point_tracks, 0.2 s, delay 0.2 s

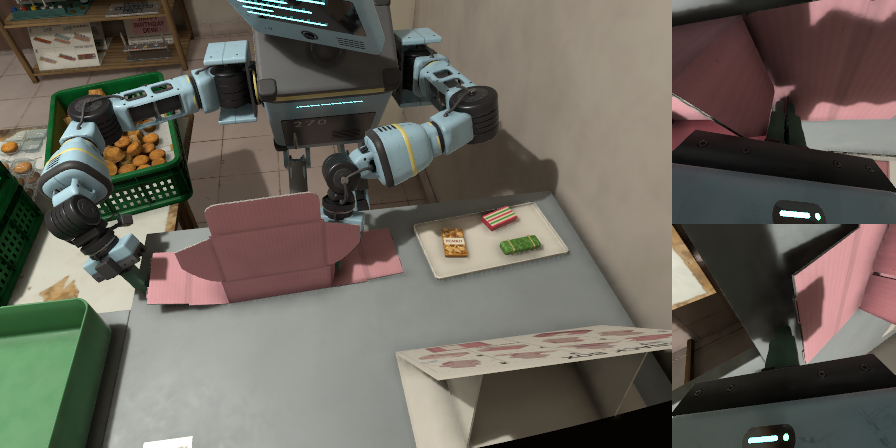R -407 141 930, 49 74 47, 87 -42 -24, 0. L -2 86 960, -6 91 41, 98 12 -14, 3. Base. Camera 808, -2 -65 -76
0: (105.7, 248.8, 0.874)
1: (143.1, 289.9, 0.932)
2: (150.2, 286.3, 0.928)
10: (337.0, 212.2, 0.910)
11: (338.9, 262.3, 0.959)
12: (329.0, 260.9, 0.962)
base: (0.000, 0.000, 0.000)

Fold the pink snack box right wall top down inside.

0: (110.7, 248.1, 0.878)
1: (149.1, 289.0, 0.934)
2: (155.8, 285.3, 0.928)
10: (336.8, 215.3, 0.914)
11: (338.9, 264.8, 0.964)
12: (328.1, 263.2, 0.967)
